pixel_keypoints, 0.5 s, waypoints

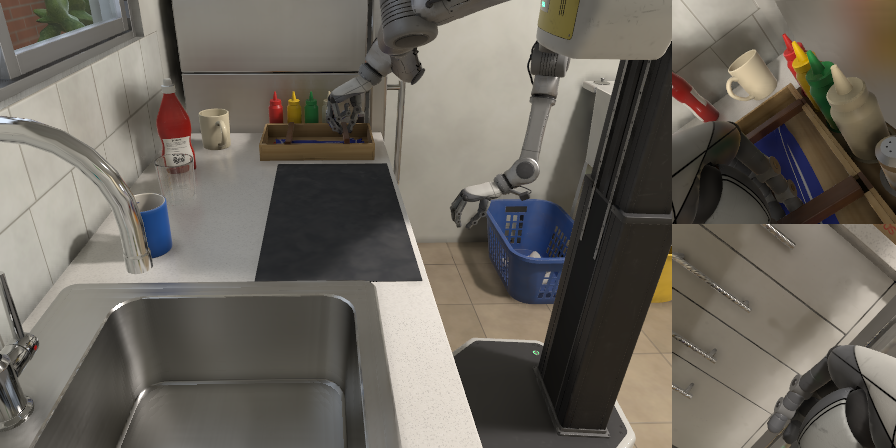R 389 -2 1565, -26 84 47, -96 -26 -7, 15, tips 16 35 135, 25 66 135, 7 66 135, -11 66 131. L 22 -263 1404, 0 87 49, 100 -2 5, 8, tips 16 -36 134, 26 -60 136, 6 -60 135, -11 -46 60. Base. Camera 1400, 0 -88 -47

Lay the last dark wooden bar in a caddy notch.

R642446500632501500619494500t500500500m500500500r500499500 L506291503510357503503357503t500471489i497515494m499512494r500501501 B500500500
